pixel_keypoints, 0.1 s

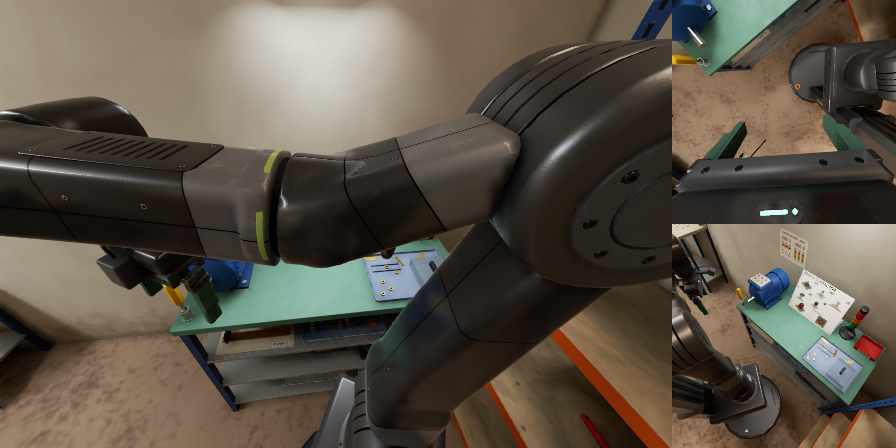R -227 110 350, 0 81 59, 93 22 -31, 110. Base. Camera 739, 0 -81 -59

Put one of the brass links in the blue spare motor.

R307515502315590501379632502 B510546475
